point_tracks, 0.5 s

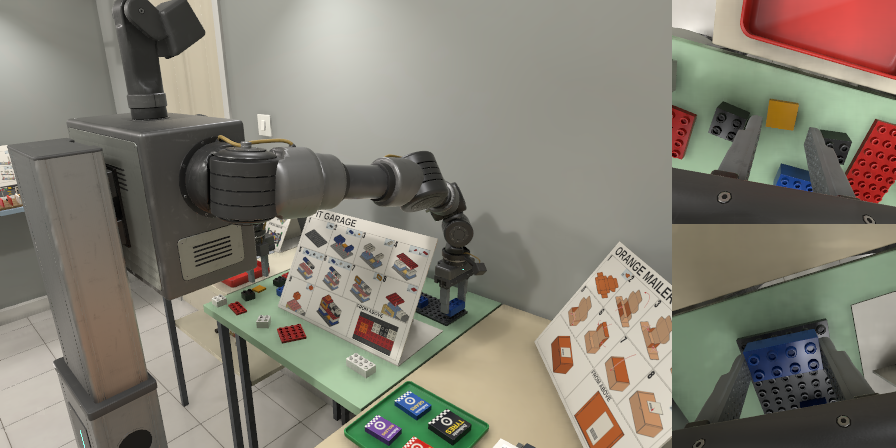R 309 210 1223, 4 94 33, -75 24 -61, 63. L -236 157 1416, 4 94 33, 69 -26 67, 41. Base. Camera 652, -4 -94 -33
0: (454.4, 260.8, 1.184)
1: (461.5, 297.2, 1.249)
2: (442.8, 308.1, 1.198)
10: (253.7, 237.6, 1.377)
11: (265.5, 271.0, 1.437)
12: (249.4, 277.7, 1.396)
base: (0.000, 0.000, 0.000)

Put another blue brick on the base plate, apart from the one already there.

0: (454.0, 263.7, 1.187)
1: (459.9, 300.4, 1.249)
2: (443.8, 310.3, 1.203)
10: (253.7, 237.6, 1.377)
11: (265.4, 271.0, 1.437)
12: (249.3, 277.7, 1.396)
